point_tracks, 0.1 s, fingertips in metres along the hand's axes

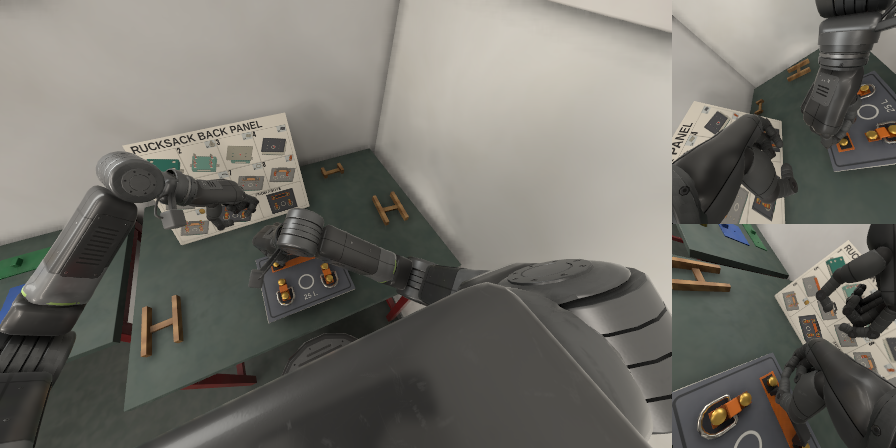R -156 91 578, 0 57 82, -83 -45 32, 0, tips 17 41 105, 19 52 106, 6 44 66, -10 42 59, -22 41 53. L -234 -9 546, 1 57 82, -77 53 -36, 15, tips 17 -26 106, 17 -68 108, 7 -43 74, -10 -40 66, -21 -39 60. Base. Head -23 55. Camera 1465, 0 -57 -82
0: (262.1, 233.3, 0.480)
1: (277.4, 260.2, 0.575)
2: (271.6, 256.3, 0.581)
3 thumb: (0.017, 0.041, 0.105)
4 index: (0.019, 0.052, 0.106)
5 middle: (0.006, 0.044, 0.066)
6 ring: (-0.010, 0.042, 0.059)
7 little: (-0.022, 0.041, 0.053)
10: (217.9, 184.3, 0.448)
11: (232.5, 223.3, 0.540)
12: (245.7, 215.8, 0.553)
13 thumb: (0.017, -0.026, 0.106)
14 index: (0.017, -0.068, 0.108)
15 middle: (0.007, -0.043, 0.074)
16 ring: (-0.010, -0.040, 0.066)
17 little: (-0.021, -0.039, 0.060)
base: (0.000, 0.000, 0.000)
head: (-0.399, 0.959)

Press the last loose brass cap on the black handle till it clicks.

0: (263.8, 235.1, 0.504)
1: (277.8, 261.0, 0.599)
2: (273.0, 256.6, 0.606)
3 thumb: (0.021, 0.063, 0.088)
4 index: (0.025, 0.034, 0.090)
5 middle: (0.006, 0.045, 0.064)
6 ring: (-0.010, 0.043, 0.057)
7 little: (-0.022, 0.042, 0.052)
10: (217.9, 184.3, 0.448)
11: (232.5, 223.2, 0.540)
12: (245.6, 215.8, 0.553)
13 thumb: (0.017, -0.025, 0.106)
14 index: (0.017, -0.068, 0.107)
15 middle: (0.007, -0.044, 0.074)
